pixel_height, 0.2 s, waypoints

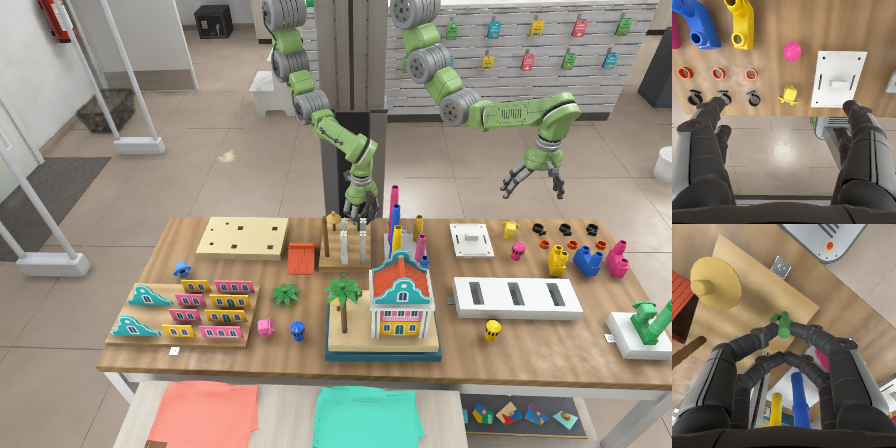R 42 899 992, 0 100 -1, 85 0 53, 9, tips 18 -12 146, 18 13 146, -18 6 143, -18 -6 143. L 530 784 964, 0 100 0, -100 0 7, 126, tips 18 74 147, 18 -74 147, -18 -74 147, -18 74 147. Base. Camera 986, -3 68 73, 100 4 0

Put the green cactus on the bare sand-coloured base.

R360213110501501499491t500517493i500477489m500485493r500515493 L531190202500500500500 B500499500
